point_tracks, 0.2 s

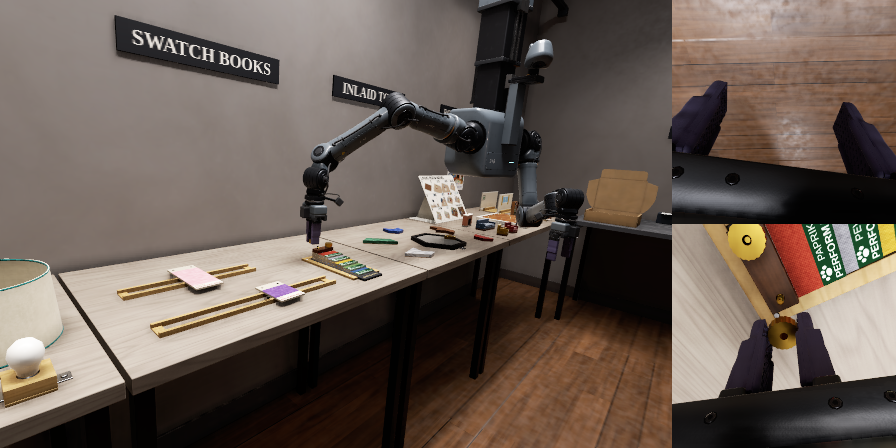R -79 53 1234, -6 98 20, 50 20 -84, 24. L 807 114 1312, -6 98 20, 83 -6 55, 94. Base. Camera 382, 6 -98 -20
0: (313.6, 203.8, 1.210)
1: (309.0, 237.1, 1.253)
2: (314.8, 240.1, 1.215)
10: (563.8, 222.0, 1.288)
11: (565.2, 252.7, 1.343)
12: (549.7, 256.1, 1.280)
base: (0.000, 0.000, 0.000)

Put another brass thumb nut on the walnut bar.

0: (313.6, 204.0, 1.211)
1: (309.7, 237.7, 1.248)
2: (314.1, 240.0, 1.220)
10: (563.8, 222.0, 1.288)
11: (565.1, 252.7, 1.343)
12: (549.7, 256.1, 1.280)
